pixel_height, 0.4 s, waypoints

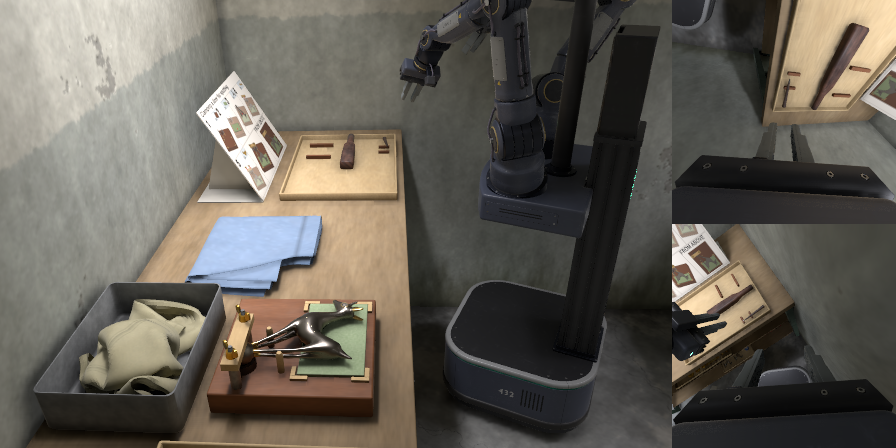R 402 426 1861, -50 85 17, 52 14 85, 57. L 199 537 1751, -29 85 43, -96 -29 -7, 20. Base. Camera 731, -2 49 87, 100 5 0

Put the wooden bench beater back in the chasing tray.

done
